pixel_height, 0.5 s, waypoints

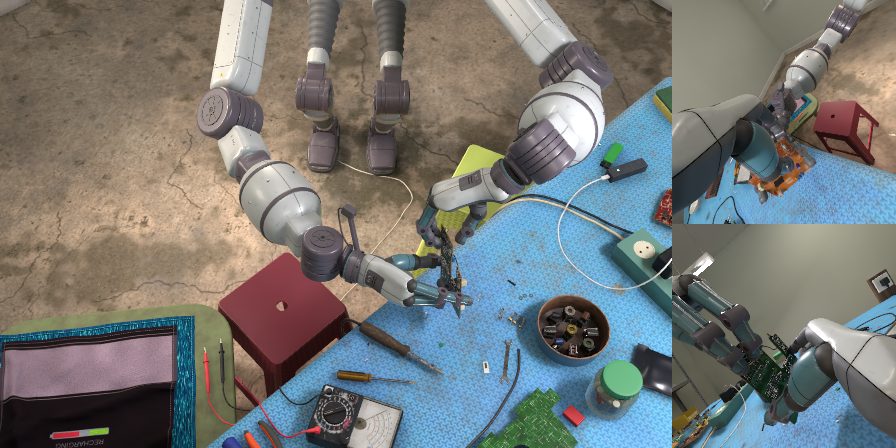R 218 1291 756, 96 23 14, 22 -36 -90, 69, tips 21 -5 154, 21 119 155, 8 49 133. L 210 1223 813, -5 98 -19, 100 5 -1, 23, tips 21 -36 153, 29 -79 155, 5 -78 153. Camera 1397, 0 83 56, 100 0 0

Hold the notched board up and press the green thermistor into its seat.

R450279107500499500485t501533502i502466502m500500499 L448234175500500500509t501504500i501495500m500495501
